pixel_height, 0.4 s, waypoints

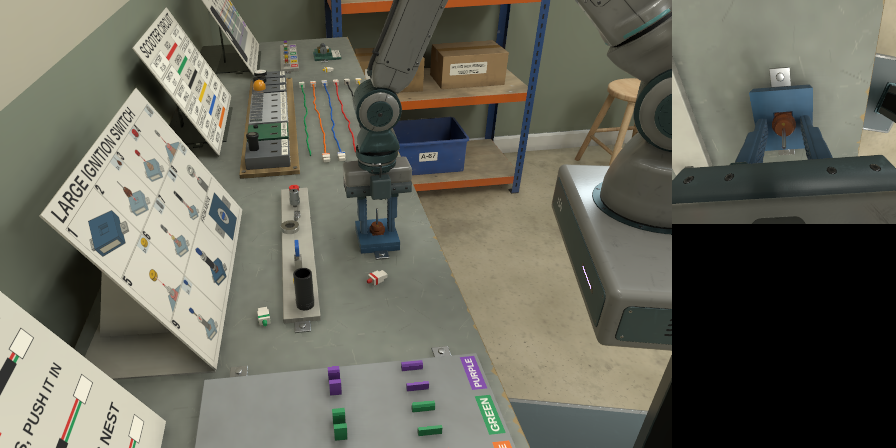R 53 534 819, 1 100 0, 99 0 11, 38. Base. Camera 567, -2 54 84, 100 4 0

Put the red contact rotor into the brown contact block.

R371211054500500500503
